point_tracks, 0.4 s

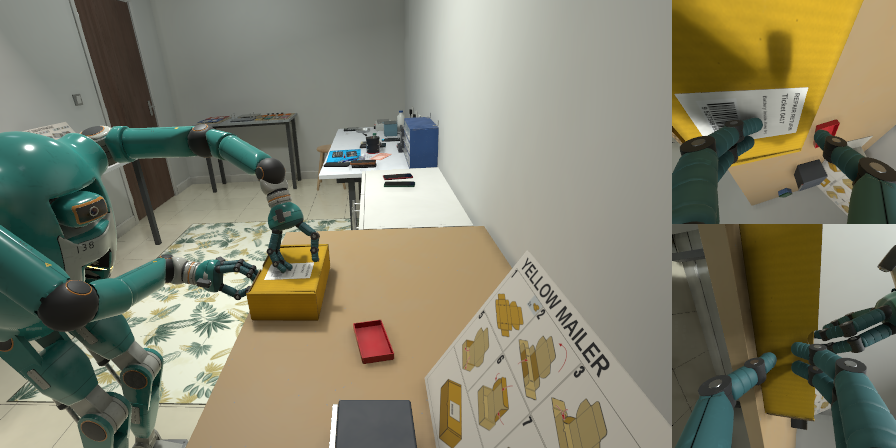R -212 151 999, 99 14 -5, 11 -91 -41, 16, tips 0 -17 146, 12 16 147, -12 16 147. L -91 92 953, 31 95 -8, 93 -32 -17, 61, tips 0 42 145, 12 -31 145, -12 -41 146. Base. Camera 1357, -7 -92 -39
0: (207.7, 274.5, 1.005)
1: (252.7, 287.3, 1.006)
2: (253.0, 275.6, 0.992)
3: (0.000, -0.017, 0.146)
4: (0.012, 0.016, 0.147)
5: (-0.012, 0.016, 0.147)
10: (283.4, 214.3, 0.963)
11: (313.0, 255.4, 0.946)
12: (283.0, 265.3, 0.961)
13: (0.000, 0.042, 0.145)
14: (0.012, -0.031, 0.145)
15: (-0.012, -0.041, 0.146)
base: (0.000, 0.000, 0.000)

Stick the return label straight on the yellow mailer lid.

0: (208.0, 274.3, 1.005)
1: (252.9, 287.3, 1.006)
2: (253.3, 275.4, 0.992)
10: (271.7, 217.1, 0.966)
11: (300.9, 259.7, 0.953)
12: (265.2, 268.3, 0.968)
14: (0.012, -0.059, 0.146)
15: (-0.012, -0.040, 0.146)
